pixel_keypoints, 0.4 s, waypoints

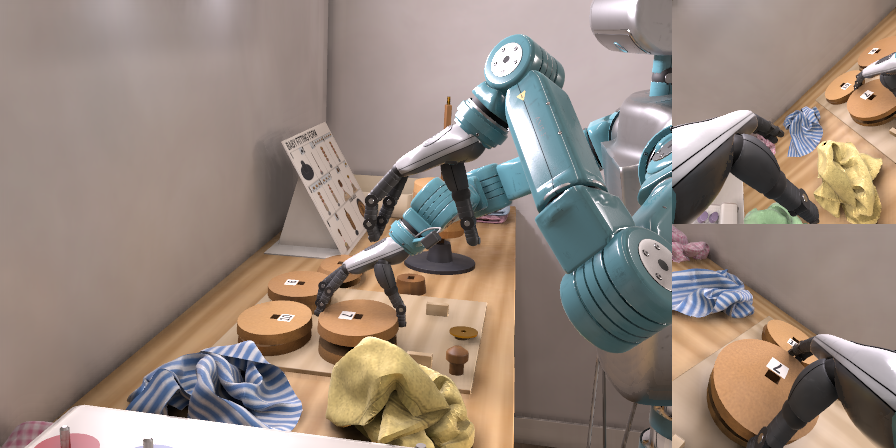R 39 152 1294, -10 99 7, -98 -11 19, 96, tips 15 -20 118, 21 115 120, 4 112 122. L 107 10 969, -2 97 24, 98 7 -21, 96, tips 15 12 123, 21 -106 124, 4 -106 125. Base. Camera 1289, 2 -97 -24

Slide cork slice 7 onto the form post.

R543458532570569534502559529t500518505i499484506m501494501 L591365500 B500500500
